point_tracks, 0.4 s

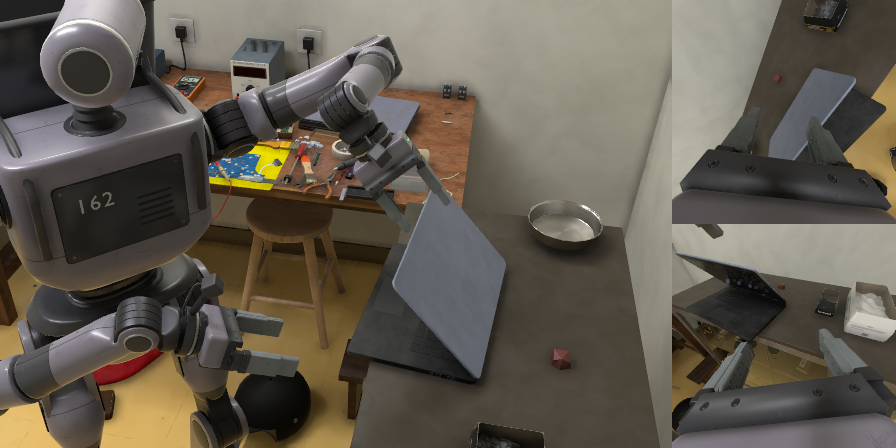R -82 179 1135, 90 20 38, 28 41 -87, 94. L 139 -22 1222, 62 75 24, -78 55 29, 66. Camera 943, 1 -82 -58
0: (200.7, 332.9, 1.089)
1: (271.7, 324.5, 1.184)
2: (288.2, 367.1, 1.085)
10: (376.8, 150.4, 1.193)
11: (400.7, 223.8, 1.234)
12: (444.9, 193.5, 1.209)

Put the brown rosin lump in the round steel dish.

0: (200.6, 333.0, 1.089)
1: (271.7, 324.6, 1.184)
2: (288.2, 367.2, 1.085)
10: (410.1, 160.5, 1.190)
11: (432.0, 236.7, 1.219)
12: (475.3, 203.5, 1.218)
